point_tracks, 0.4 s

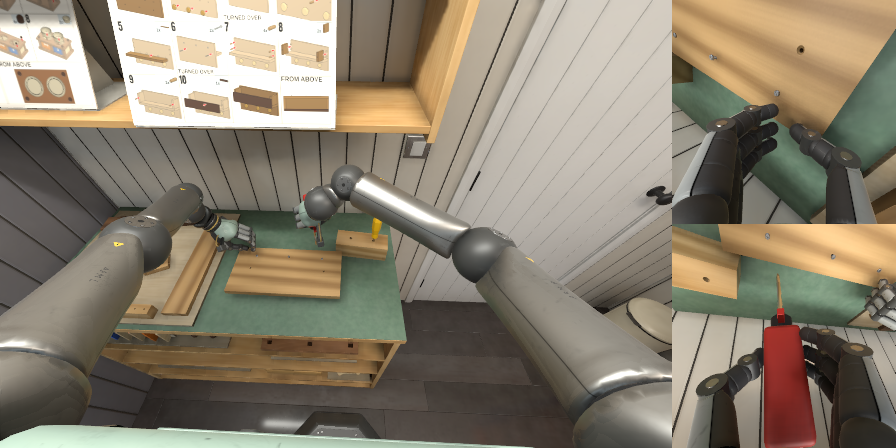R -73 -24 770, -18 9 98, -96 19 -19, 35, tips 0 -27 144, 23 26 146, 0 26 147, -23 25 147. L -322 79 899, 48 52 71, -85 47 24, 12, tips 0 16 144, 23 -15 146, 0 -14 146, -23 -14 146. Base. Head 2 47. Camera 1640, 0 -68 -73
0: (315.6, 209.9, 0.652)
1: (320.3, 213.9, 0.775)
2: (303.2, 217.1, 0.765)
3: (0.000, -0.027, 0.144)
4: (0.023, 0.026, 0.146)
5: (0.000, 0.026, 0.147)
6: (-0.023, 0.025, 0.147)
10: (220.7, 228.3, 0.814)
11: (244.0, 246.6, 0.902)
12: (250.7, 242.6, 0.895)
13: (0.000, 0.016, 0.144)
14: (0.023, -0.015, 0.146)
15: (0.000, -0.014, 0.146)
16: (-0.023, -0.014, 0.146)
base: (0.000, 0.000, 0.000)
head: (0.040, 0.820)

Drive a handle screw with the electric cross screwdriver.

0: (293.2, 217.8, 0.648)
1: (292.2, 221.0, 0.767)
2: (280.1, 225.6, 0.752)
3: (0.000, 0.014, 0.122)
4: (0.023, 0.002, 0.138)
5: (0.000, 0.000, 0.138)
6: (-0.023, 0.002, 0.139)
10: (221.1, 229.4, 0.816)
11: (243.2, 248.2, 0.906)
12: (252.0, 243.0, 0.896)
13: (0.000, 0.026, 0.148)
15: (0.000, -0.015, 0.146)
16: (-0.023, -0.015, 0.146)
head: (0.038, 0.820)
